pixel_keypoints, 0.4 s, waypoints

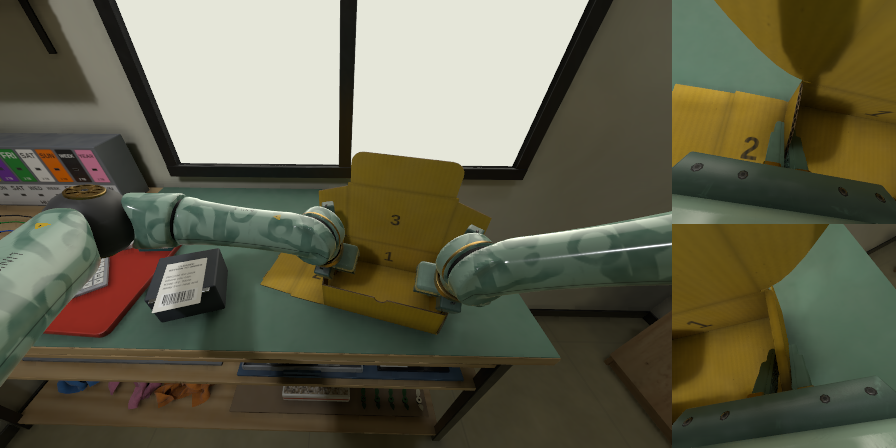R 206 138 513, 14 39 91, 96 18 -22, 16. L 3 96 589, 17 37 91, 95 19 -25, 3. Base. Head 14 38. Camera 458, 0 -79 -62

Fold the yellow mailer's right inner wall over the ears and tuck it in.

R614590524590603517606608519 L490547516506566513494562515 B500500500
